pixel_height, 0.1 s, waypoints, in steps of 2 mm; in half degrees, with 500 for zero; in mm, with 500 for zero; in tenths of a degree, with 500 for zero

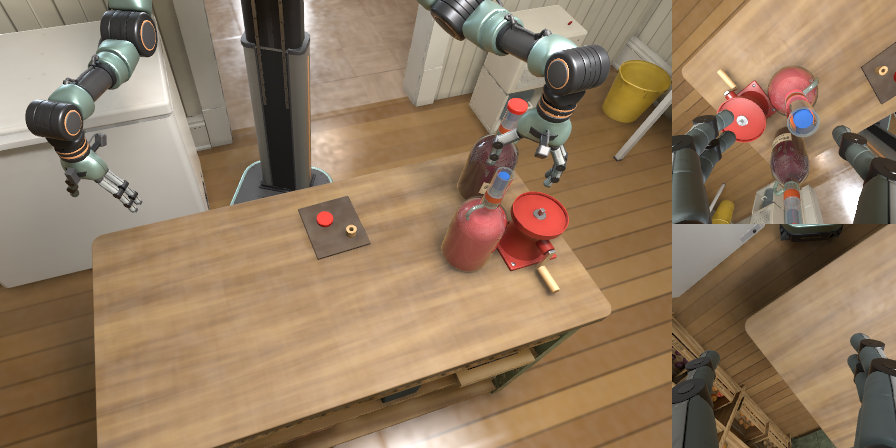R -501 836 635, 0 100 0, 98 0 -20, 126, tips 0 -75 146, 12 74 147, -12 74 147. L 398 675 610, 0 100 0, -93 0 37, 99, tips 0 58 146, 12 -58 147, -12 -58 147. Base. Camera 1824, 3 82 57, 100 -4 0

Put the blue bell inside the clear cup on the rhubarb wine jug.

R103196494500500500500i500500500m500500500 L529169574499497500501t500501500i500499500m500499500 B500501500
